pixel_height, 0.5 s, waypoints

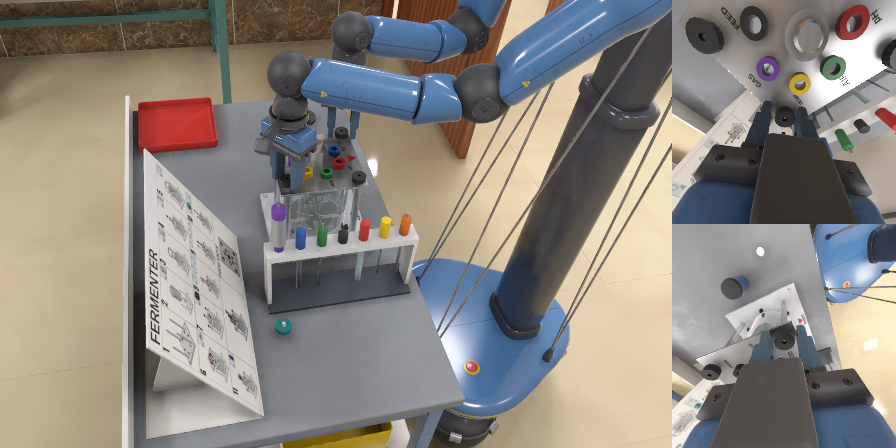R 65 761 1015, 0 100 0, 100 0 0, 36. L -40 759 858, 0 100 0, 80 0 -60, 36. Base. Camera 959, 5 72 70, 100 -7 0

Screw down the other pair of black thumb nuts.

R341130197500378500500 L286176199500378500500 B500500500
